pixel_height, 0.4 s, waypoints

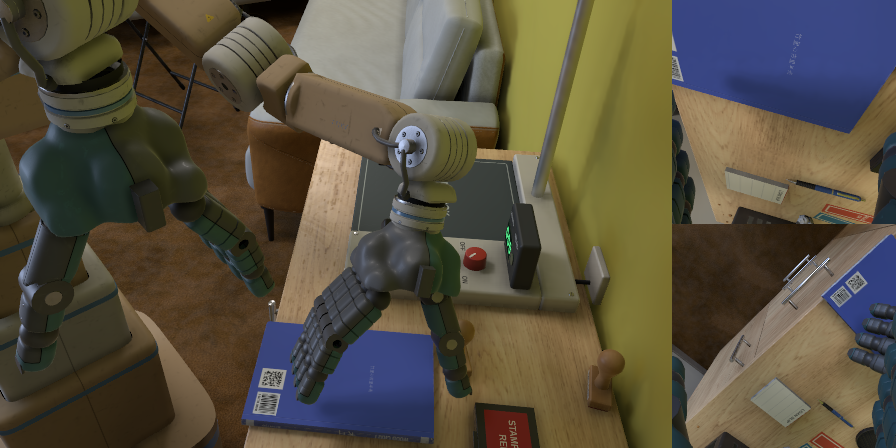R -170 392 386, 0 100 0, 78 0 62, 156, tips 0 -96 181, 43 93 184, 14 93 184, -14 93 184, -43 93 184. L 55 596 458, -18 89 -42, 97 23 6, 156, tips 0 96 181, 43 -93 183, 14 -93 183, -14 -93 183, -43 -93 183. Camera 681, 0 63 77, 100 0 0

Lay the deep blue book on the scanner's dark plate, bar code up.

R143291288500500500500 L378388053500500500500t500500500
